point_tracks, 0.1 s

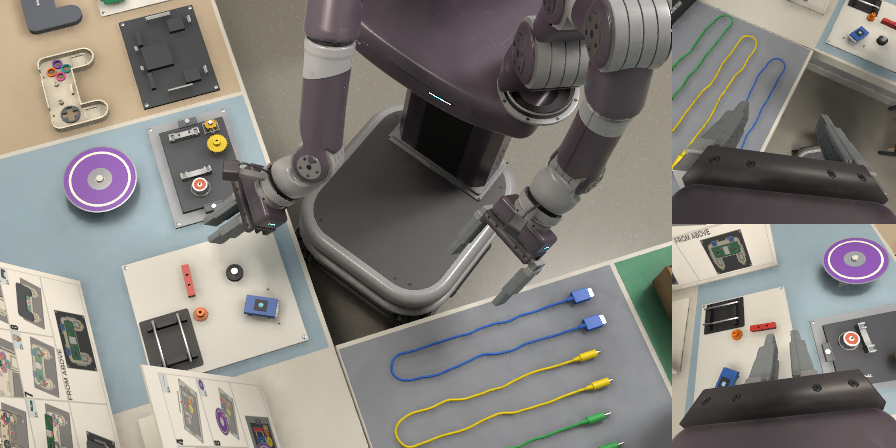R -186 7 1566, -72 46 53, -29 -88 37, 21. L 219 73 1522, -54 68 49, -59 -72 36, 94. Base. Camera 1521, 4 -40 -92
0: (268.2, 191.0, 1.503)
1: (219.1, 239.0, 1.559)
2: (212.7, 216.1, 1.574)
10: (529.1, 216.6, 1.464)
11: (455.2, 243.6, 1.543)
12: (503.3, 299.1, 1.502)
base: (0.000, 0.000, 0.000)

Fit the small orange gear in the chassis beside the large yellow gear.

0: (266.1, 215.2, 1.488)
1: (221.2, 270.0, 1.538)
2: (210.9, 247.9, 1.552)
10: (529.0, 216.4, 1.464)
11: (455.1, 243.4, 1.543)
12: (503.2, 299.0, 1.502)
